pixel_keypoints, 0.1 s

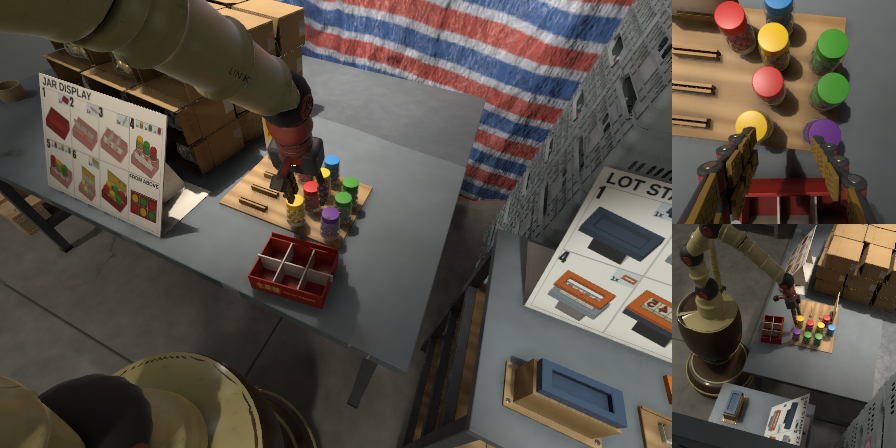R -66 -66 699, 4 42 91, 96 23 -14, 59. Base. Camera 632, 4 -65 -76

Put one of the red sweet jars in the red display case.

R465380546455423541490434541 B500500500
